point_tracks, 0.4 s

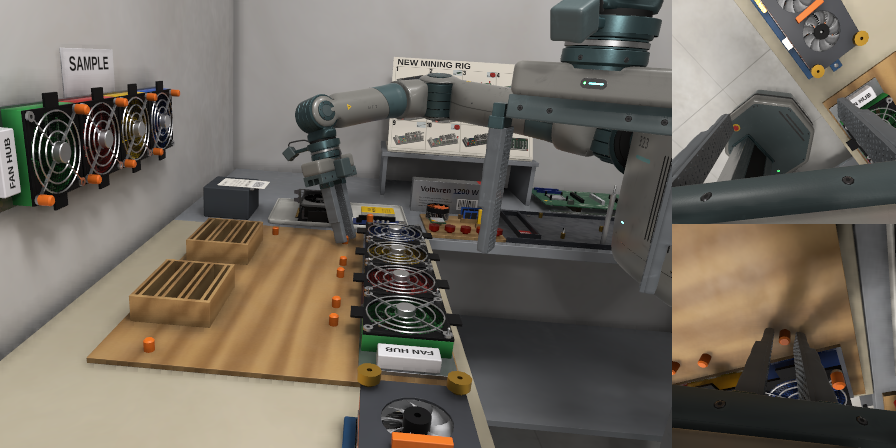R 19 24 1117, 23 97 11, 55 -22 80, 25. L 206 29 478, -6 95 30, -83 -22 51, 128. Base. Camera 385, 6 -95 -30
0: (331.1, 178.8, 1.103)
1: (338.3, 236.7, 1.099)
2: (349.7, 231.6, 1.135)
10: (589.4, 121.3, 0.441)
11: (482.2, 236.3, 0.515)
12: (655.1, 276.8, 0.440)
base: (0.000, 0.000, 0.000)

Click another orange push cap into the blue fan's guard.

0: (331.5, 178.7, 1.103)
1: (341.5, 235.2, 1.108)
2: (346.6, 233.0, 1.124)
10: (589.2, 121.4, 0.441)
11: (482.1, 236.3, 0.515)
12: (655.0, 276.9, 0.440)
base: (0.000, 0.000, 0.001)
